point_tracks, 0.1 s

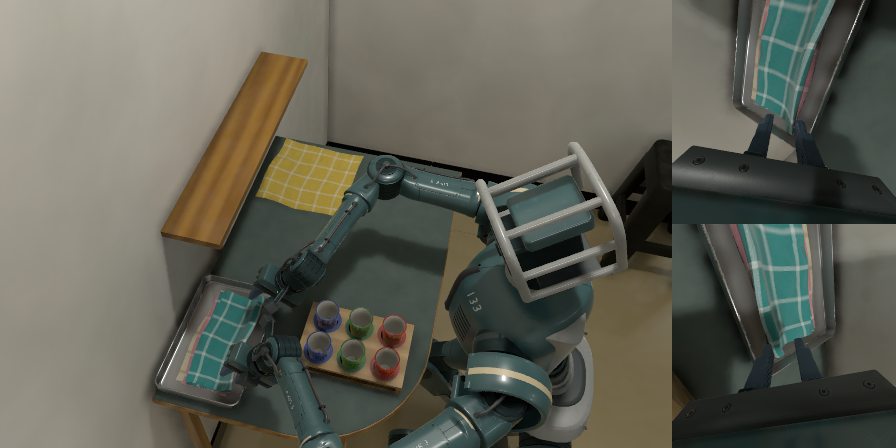R -180 178 1436, -57 39 72, -78 -52 -34, 30. L -224 328 1311, -58 39 71, 78 52 35, 30. Base. Camera 2064, 2 -62 -78
0: (285.4, 281.5, 1.350)
1: (268.2, 302.6, 1.445)
2: (250.8, 292.5, 1.427)
10: (258.9, 361.3, 1.225)
11: (241.4, 378.7, 1.320)
12: (222.2, 368.8, 1.302)
base: (0.000, 0.000, 0.000)

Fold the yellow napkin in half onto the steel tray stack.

0: (289.0, 279.2, 1.338)
1: (271.4, 300.6, 1.433)
2: (253.9, 290.4, 1.416)
10: (263.1, 359.5, 1.215)
11: (245.2, 377.3, 1.309)
12: (225.9, 367.2, 1.292)
